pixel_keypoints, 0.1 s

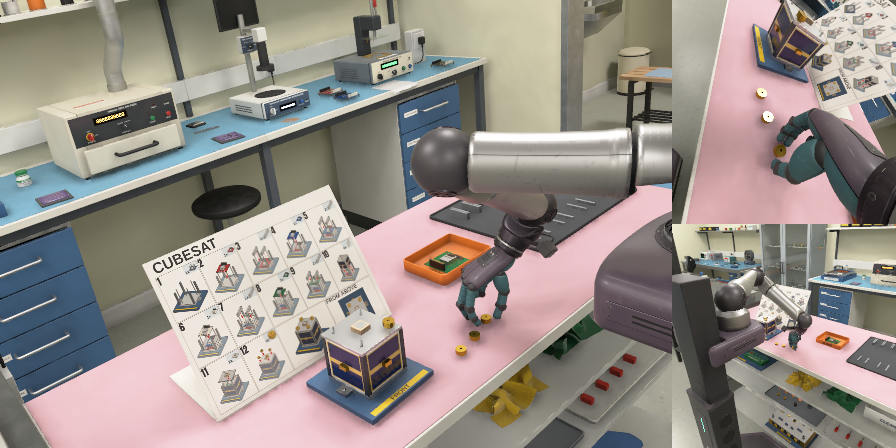R 296 180 1237, 14 90 41, -98 20 -10, 28, tips 15 25 124, 24 69 125, 7 68 125, -10 41 66, -22 39 59. Base. Camera 1585, -14 -90 -41

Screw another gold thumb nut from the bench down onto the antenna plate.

R645555500658632500638638501t500505500i500496500m500495500r500500500l500499499 B500500500
